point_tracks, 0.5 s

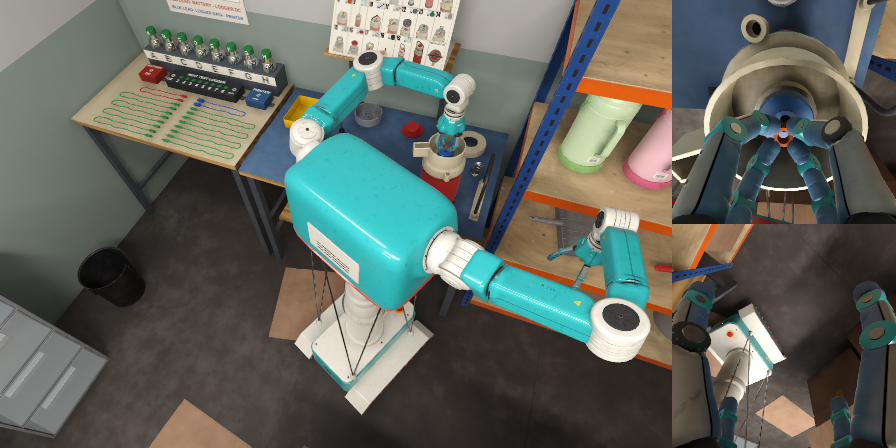R 662 119 1129, 8 57 82, -47 74 -47, 126, tips 0 -72 124, 72 0 123, 0 73 123, -73 0 123. L 356 -253 1334, 5 57 82, 91 -36 19, 12, tips 0 12 123, 13 0 123, 0 -14 122, -13 0 123. Base. Camera 2019, -6 -56 -82
0: (597.4, 243.3, 1.031)
1: (583.1, 246.0, 1.164)
2: (572.4, 288.5, 1.095)
3: (0.000, -0.072, 0.124)
4: (0.072, 0.000, 0.123)
5: (0.000, 0.073, 0.123)
6: (-0.073, 0.000, 0.123)
10: (452.4, 115.2, 1.235)
11: (450.0, 142.6, 1.337)
12: (441.3, 145.9, 1.330)
13: (0.000, 0.012, 0.123)
14: (0.013, 0.000, 0.123)
15: (0.000, -0.014, 0.122)
16: (-0.013, 0.000, 0.123)
base: (0.000, 0.000, 0.000)

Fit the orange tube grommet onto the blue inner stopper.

0: (597.4, 243.4, 1.031)
1: (583.1, 246.0, 1.164)
2: (572.5, 288.6, 1.095)
4: (0.073, 0.000, 0.123)
5: (0.000, 0.073, 0.124)
10: (452.5, 117.5, 1.244)
11: (448.5, 145.2, 1.345)
12: (443.1, 147.3, 1.341)
13: (0.000, 0.007, 0.121)
14: (0.005, 0.002, 0.119)
15: (0.001, -0.006, 0.119)
16: (-0.005, 0.002, 0.120)
